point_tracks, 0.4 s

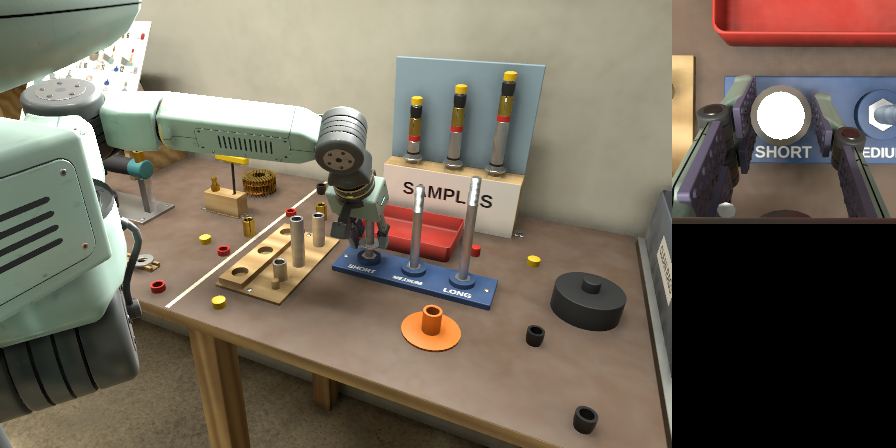R 60 22 845, 21 56 80, 90 20 -38, 38. Base. Camera 1236, -1 -88 -47
0: (356.8, 195.0, 0.749)
1: (353.6, 232.1, 0.856)
2: (384.1, 239.0, 0.834)
base: (0.000, 0.000, 0.000)

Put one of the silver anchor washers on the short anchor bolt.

0: (356.9, 203.2, 0.756)
1: (363.5, 241.2, 0.856)
2: (373.8, 243.6, 0.848)
